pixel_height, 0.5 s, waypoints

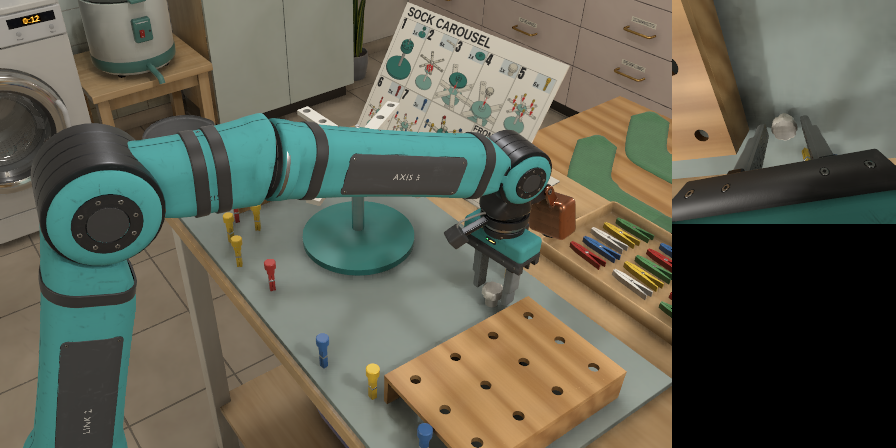R 227 759 822, 0 100 0, -63 0 77, 46. Camera 807, -2 61 79, 100 3 0

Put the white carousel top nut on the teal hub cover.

R493287046500500500455
